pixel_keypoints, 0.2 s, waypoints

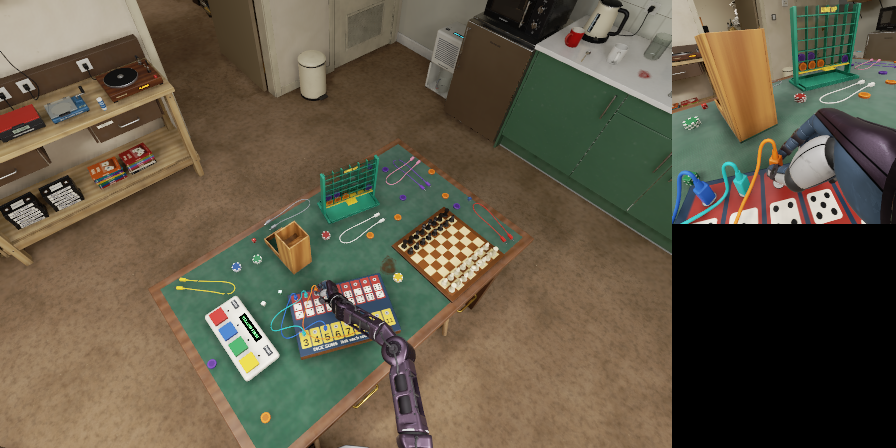R -76 264 1528, -69 23 69, 26 -81 53, 2, tips 14 29 104, 13 50 106, 5 38 54, -9 35 48, -18 35 44. Base. Camera 1472, 0 -59 -81

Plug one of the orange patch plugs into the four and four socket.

R500592502480599505480596500t501506498i500493498m500499499r500500500l500500499 B500500500
